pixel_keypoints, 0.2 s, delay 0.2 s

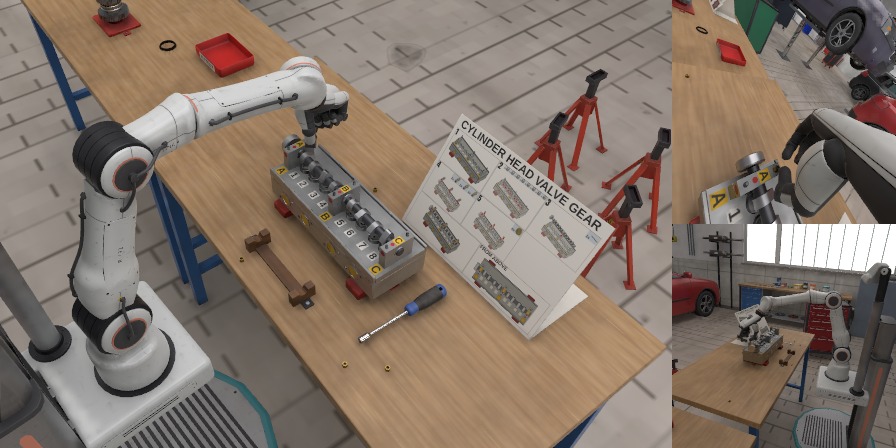R -53 -211 1526, 1 66 75, 24 -73 64, 2, tips 20 49 155, 25 84 157, 9 61 105, -14 57 94, -30 55 85. Base. Camera 1178, 0 -65 -76

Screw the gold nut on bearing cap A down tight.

R469315494470377496472371493t505502500i500499500m500500500l500500500 B500500500
